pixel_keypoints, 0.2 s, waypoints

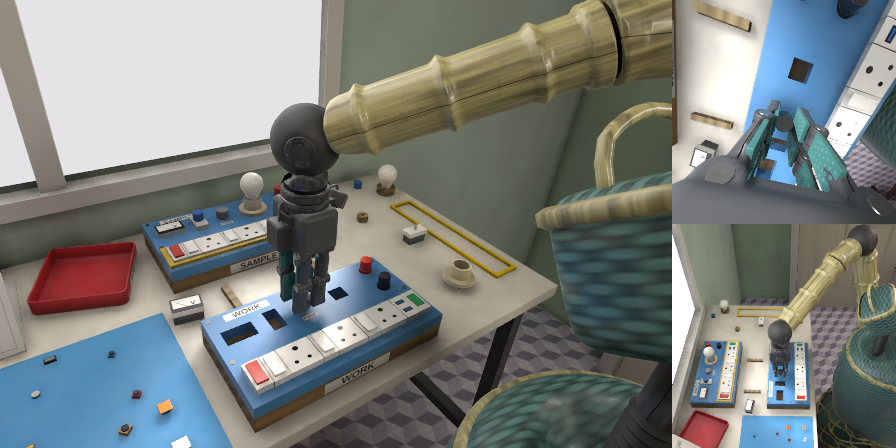R -48 98 668, -6 86 51, 58 44 -68, 20. Camera 509, 5 -85 -52

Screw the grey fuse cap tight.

R467494498460589497472609501
